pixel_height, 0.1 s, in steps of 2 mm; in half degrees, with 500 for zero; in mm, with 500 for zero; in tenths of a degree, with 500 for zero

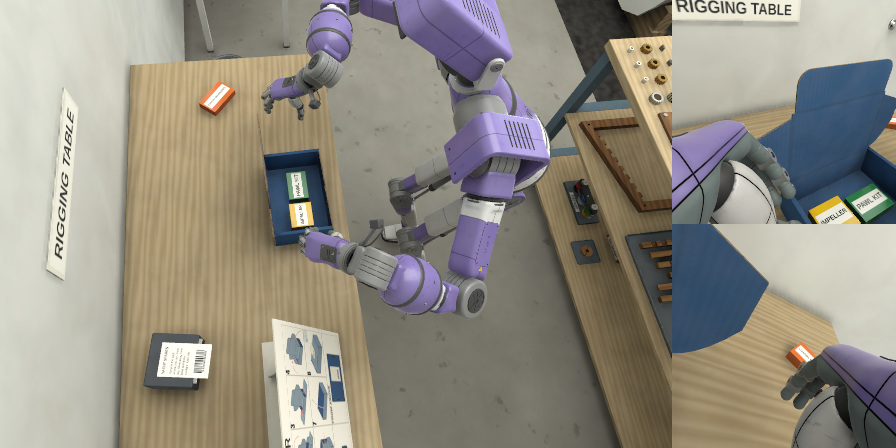R -72 1141 823, 0 100 -1, -97 0 25, 76, tips 15 2 124, 21 92 125, 4 92 125, -12 93 122. L 36 1041 419, 3 82 57, 100 0 -6, 21, tips 15 -29 124, 21 -65 126, 4 -65 125, -13 -65 121. Base. Camera 2108, 6 92 39, 100 -6 0

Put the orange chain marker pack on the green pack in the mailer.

R268100481500512500501t500500500i500500500m500500500r500500500 L322233533500500500501t500501500i500500500m500500500r500500500 B500500500
